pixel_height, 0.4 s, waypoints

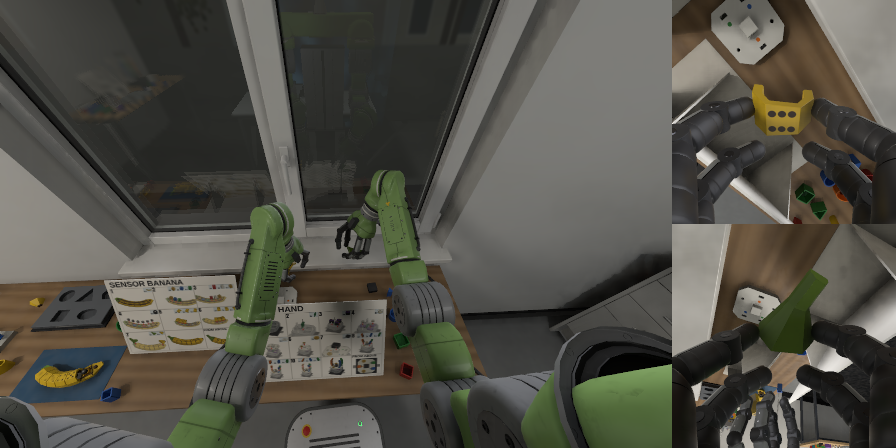R 33 586 439, -42 89 -17, 47 5 -88, 36, tips 18 -24 146, 18 27 147, -18 17 145, -18 -18 145. L -135 605 384, 3 99 16, 58 -14 80, 38, tips 19 26 147, 18 -28 146, -18 -22 146, -18 23 145. Base. Camera 922, 0 73 69, 100 0 0

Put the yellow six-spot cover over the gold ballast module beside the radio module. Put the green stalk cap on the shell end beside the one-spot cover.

R346249336500500500485t500503499i500495499m500501500r500500500 L293266317500500500485t500496499i500506499m500500500r500500500 B486605492
